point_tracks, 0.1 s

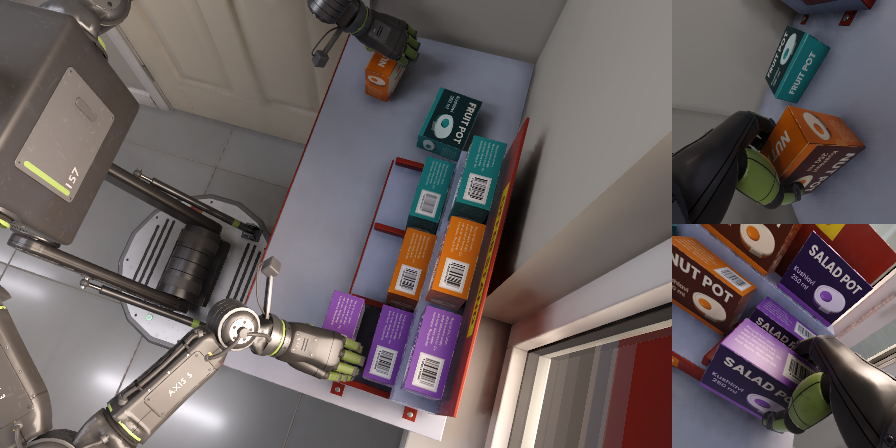R -3 218 924, 25 33 91, 93 18 -32, 67, tips 15 6 125, 21 88 126, 4 88 125, -13 88 122, -27 89 109. L 122 -368 1141, 26 -6 96, -87 -44 20, 51, tips 16 -12 124, 21 -78 125, 4 -78 125, -12 -78 122, -27 -78 109. Base. Camera 1030, -6 -33 -94
0: (313.8, 337.4, 0.815)
1: (310.9, 339.9, 0.938)
2: (356.6, 352.6, 0.910)
3: (0.015, 0.006, 0.125)
4: (0.021, 0.088, 0.126)
5: (0.004, 0.088, 0.125)
6: (-0.013, 0.088, 0.122)
7: (-0.027, 0.089, 0.109)
10: (381.7, 39.3, 1.026)
11: (376.7, 48.4, 1.149)
12: (405.7, 60.6, 1.134)
13: (0.016, -0.012, 0.124)
14: (0.021, -0.078, 0.125)
15: (0.004, -0.078, 0.125)
16: (-0.012, -0.078, 0.122)
17: (-0.027, -0.078, 0.109)
base: (0.000, 0.000, 0.000)

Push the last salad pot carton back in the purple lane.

0: (310.9, 336.0, 0.811)
1: (310.8, 339.7, 0.934)
2: (356.1, 352.1, 0.903)
3: (0.015, 0.007, 0.125)
4: (0.021, 0.087, 0.126)
6: (-0.012, 0.088, 0.122)
10: (381.5, 36.8, 1.016)
11: (379.5, 48.1, 1.137)
12: (402.5, 57.9, 1.126)
13: (0.015, -0.026, 0.122)
14: (0.021, -0.069, 0.124)
15: (0.004, -0.072, 0.124)
16: (-0.012, -0.075, 0.122)
